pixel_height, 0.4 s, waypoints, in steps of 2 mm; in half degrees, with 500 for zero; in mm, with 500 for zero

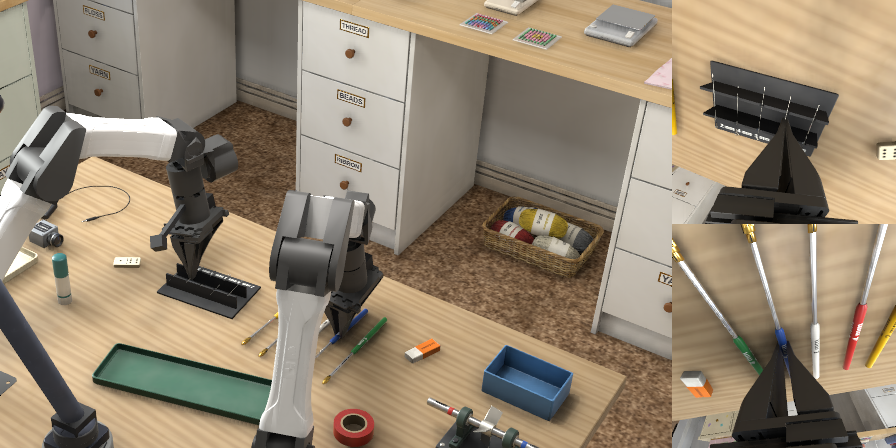R 45 1165 1403, 12 97 23, -83 -3 56, 8. L -219 1141 1525, 17 98 -9, -88 19 43, 0. Camera 1978, 2 56 83, 100 -3 0

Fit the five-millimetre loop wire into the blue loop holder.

R339326412500500500492 L191270420500500501500
